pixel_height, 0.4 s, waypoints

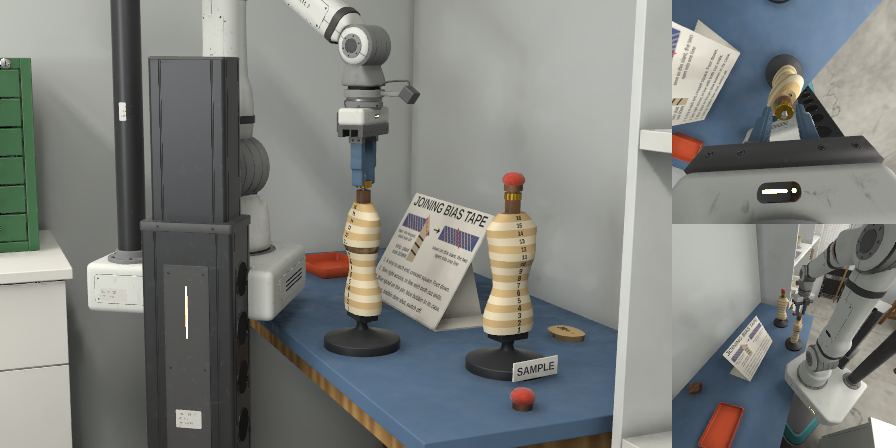R 48 196 1648, 0 100 0, -43 0 -90, 33. Base. Camera 495, 0 17 99, 100 -1 0

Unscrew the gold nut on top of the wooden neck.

R362177299500499500467 B500500500
